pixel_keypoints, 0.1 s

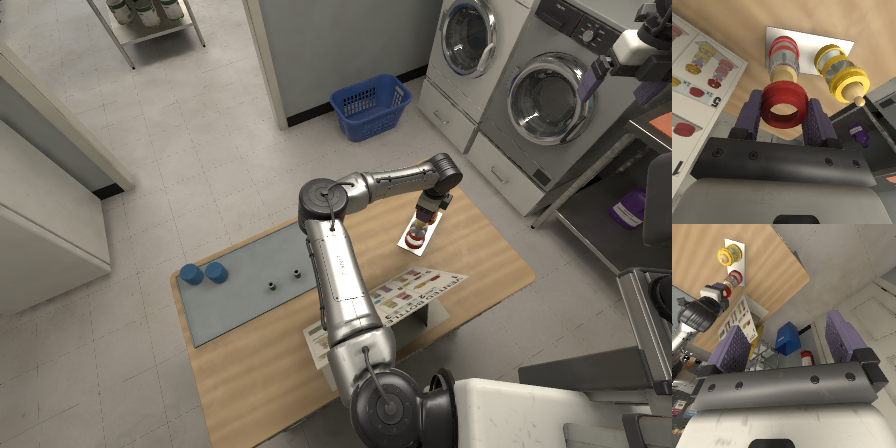R 534 -253 598, 4 49 87, 99 9 -9, 94. L 269 -41 918, 4 49 87, 56 -73 39, 50. Base. Camera 1002, -4 -49 -87

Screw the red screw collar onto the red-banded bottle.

R830206500 L598445509593469506584491510 B500500500
